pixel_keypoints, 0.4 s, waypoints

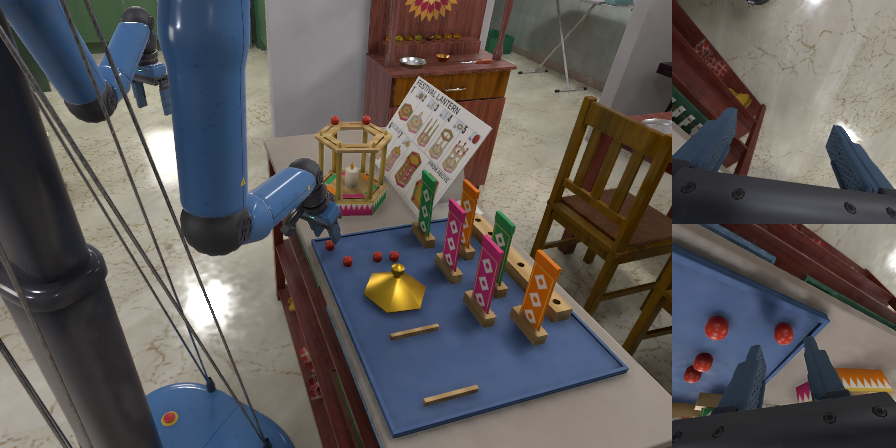R -21 24 1131, 20 55 81, -83 -34 44, 41. L -514 -334 1305, -3 82 57, -87 -30 38, 94. Base. Camera 1535, 3 -82 -57

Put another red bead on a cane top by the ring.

R483486531504532529485519528 L311259500 B500500500
